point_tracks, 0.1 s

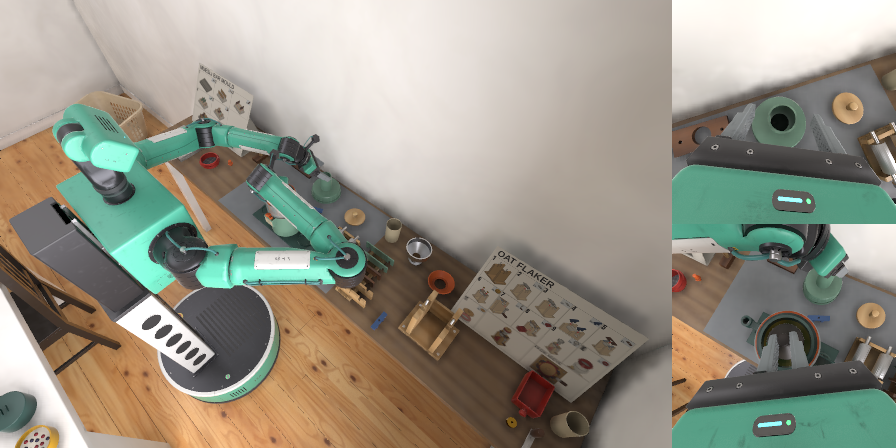R -207 -133 1220, 7 0 100, 100 6 -7, 17. L -50 -220 1416, 61 28 75, 32 77 -55, 82. Base. Camera 1158, -1 -58 -81
0: (268.6, 181.8, 1.101)
1: (272.3, 185.7, 1.222)
2: (282.4, 186.3, 1.219)
10: (303.6, 157.9, 1.326)
11: (326.8, 178.7, 1.388)
12: (319.4, 161.7, 1.444)
base: (0.000, 0.000, 0.000)

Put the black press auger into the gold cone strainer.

0: (268.9, 184.2, 1.109)
1: (274.8, 187.9, 1.230)
2: (280.4, 188.2, 1.228)
10: (303.6, 158.0, 1.326)
11: (326.8, 178.7, 1.387)
12: (319.4, 161.8, 1.443)
